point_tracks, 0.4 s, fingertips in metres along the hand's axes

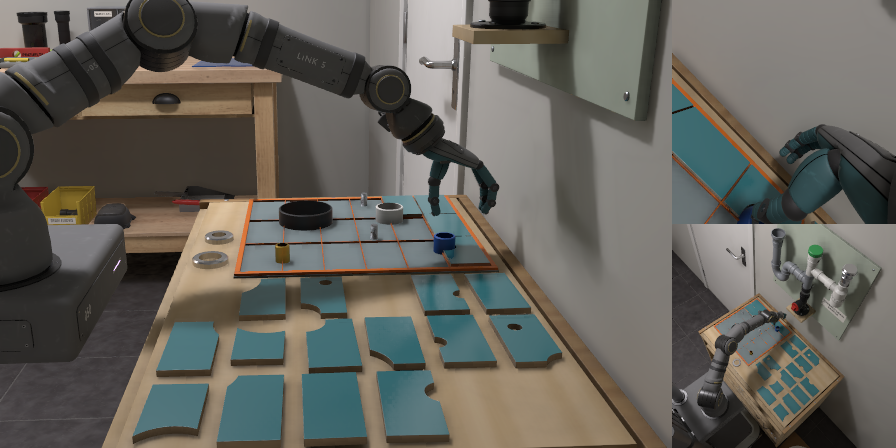R 186 -26 1118, 7 94 33, 100 -9 3, 59, tips 13 4 105, 18 75 105, 3 75 105. Base. Camera 406, 0 -95 -31
0: (457.4, 127.0, 1.078)
1: (432.9, 207.8, 1.117)
2: (485.0, 203.2, 1.119)
3 thumb: (0.013, 0.004, 0.105)
4 index: (0.018, 0.075, 0.105)
5 middle: (0.003, 0.075, 0.105)
base: (0.000, 0.000, 0.000)

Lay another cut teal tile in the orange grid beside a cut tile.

0: (480.5, 143.4, 0.969)
1: (450.1, 232.0, 1.007)
2: (508.6, 228.0, 1.009)
3 thumb: (0.013, 0.003, 0.104)
5 middle: (0.003, 0.076, 0.105)
